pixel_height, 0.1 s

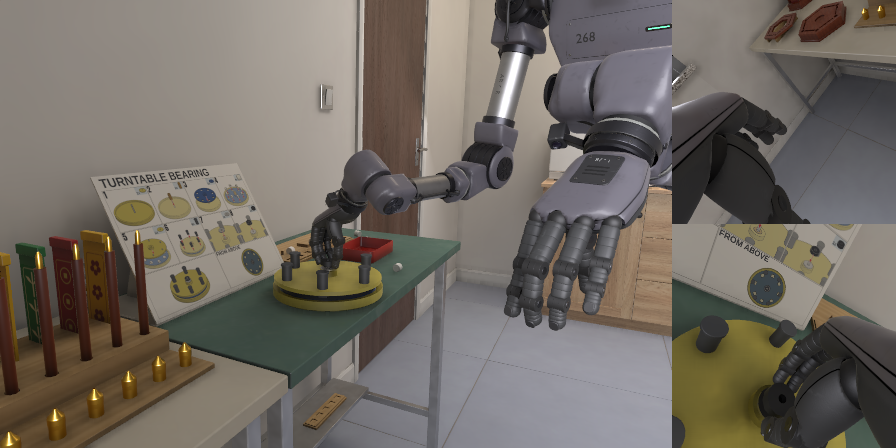R -15 285 1039, 0 100 -1, -63 1 78, 32, tips 15 23 125, 23 70 126, 5 71 126, -13 71 122, -33 72 109. L 214 156 450, 0 100 0, 79 0 61, 96, tips 15 12 123, 26 -105 124, 5 -106 125, -16 -106 122, -40 -102 103. Base. Camera 360, 0 19 98, 100 -1 0

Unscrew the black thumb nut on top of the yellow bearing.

R326259076501551500492t500504500i499496500m500496500r501496500l501496500 L557293204500500500500 B500500500
